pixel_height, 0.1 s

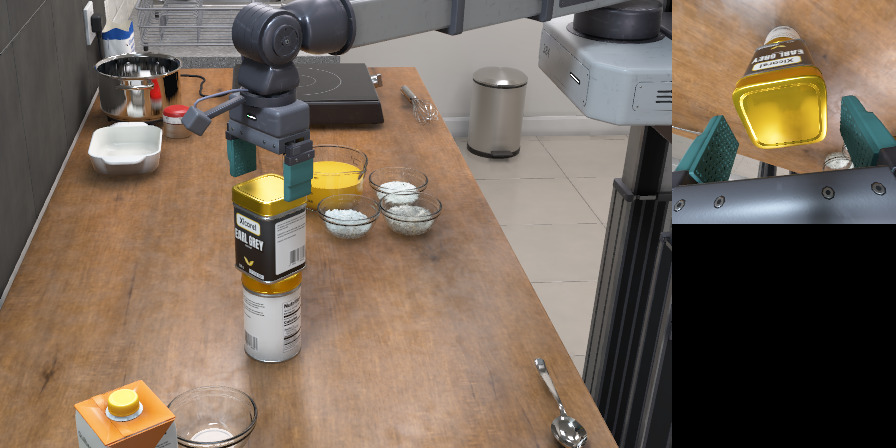R -77 477 1098, 0 100 0, -70 0 71, 94. Camera 738, 1 44 90, 100 -2 0

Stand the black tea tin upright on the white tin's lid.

R268155289
